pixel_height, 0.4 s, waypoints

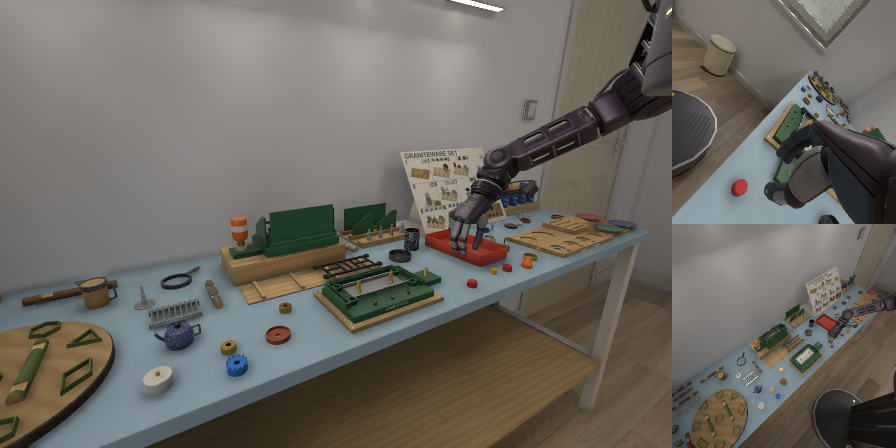R 291 261 672, 0 100 0, -86 0 -50, 32, tips 13 17 104, 20 62 105, 5 62 105, -9 34 55, -18 33 50. Base. Camera 355, 0 29 96, 100 1 0

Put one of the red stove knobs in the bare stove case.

R467247094500500500501t500500500i500500500m499501500r500500500l501500500 B493485500
